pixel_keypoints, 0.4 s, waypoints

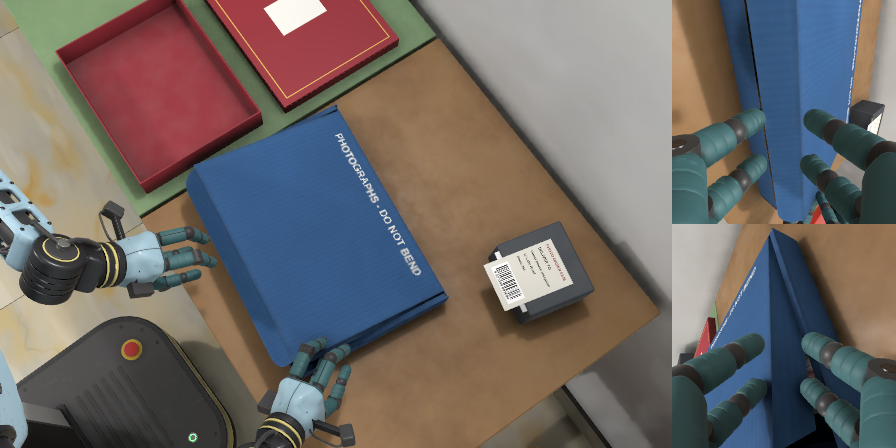R -5 196 1126, 45 -55 70, 5 80 60, 24, tips 18 -21 131, 19 20 131, -19 20 131, -19 -21 131. L -202 48 1127, 67 -4 74, 65 -45 -61, 25, tips 19 21 131, 19 -20 131, -19 -20 131, -19 20 131. Base. Camera 1221, 1 -30 -95

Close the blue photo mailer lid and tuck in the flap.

R455790500495684500496716500t500500500i500501500m500499500r500502500 L334672487407635494392654490t500500500i500500500m500500500r500500500
